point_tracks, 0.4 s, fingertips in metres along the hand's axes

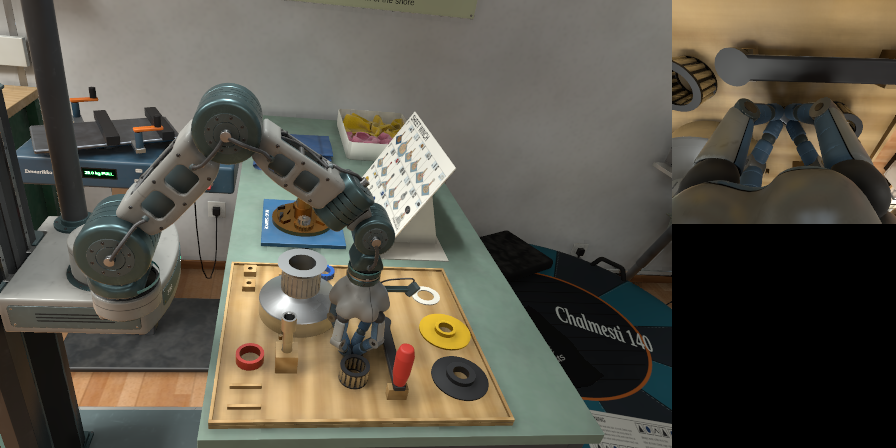R 31 231 973, -11 86 50, -61 34 -71, 13, tips 0 -14 158, 14 0 157, 0 18 158, -16 0 159. Base. Camera 1550, 10 -86 -50
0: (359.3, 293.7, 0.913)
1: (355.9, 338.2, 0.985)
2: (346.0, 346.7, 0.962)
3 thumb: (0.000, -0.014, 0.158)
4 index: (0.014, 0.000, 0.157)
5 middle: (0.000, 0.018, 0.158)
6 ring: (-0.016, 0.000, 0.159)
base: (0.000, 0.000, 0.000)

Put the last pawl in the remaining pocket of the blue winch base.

0: (359.9, 293.8, 0.915)
1: (358.2, 337.7, 0.988)
2: (345.8, 347.8, 0.961)
3 thumb: (0.000, -0.019, 0.158)
4 index: (0.019, 0.000, 0.157)
5 middle: (0.000, 0.022, 0.158)
6 ring: (-0.021, 0.000, 0.159)
